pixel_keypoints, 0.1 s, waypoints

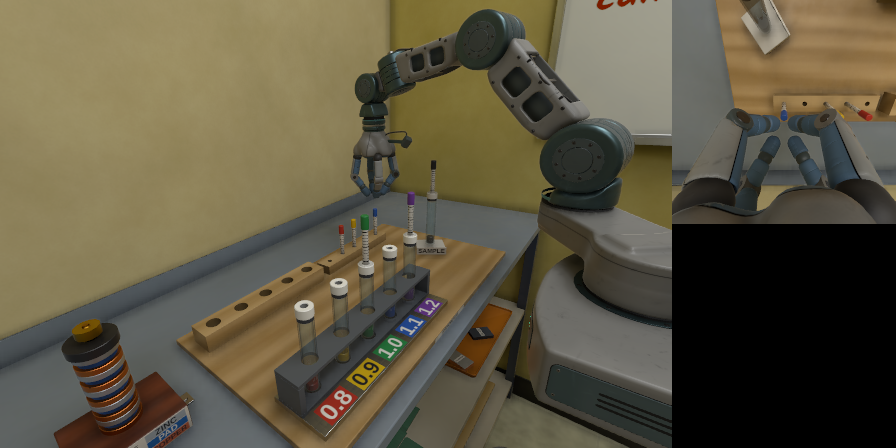R 107 -94 935, 6 93 36, -100 8 -6, 22, tips 0 -21 157, 21 0 157, 0 21 157, -20 0 157. Base. Camera 424, -6 -93 -36

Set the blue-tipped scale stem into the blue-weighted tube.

R537407518544470517532472518t500500500i499500500m500500500r500500500 B500500500
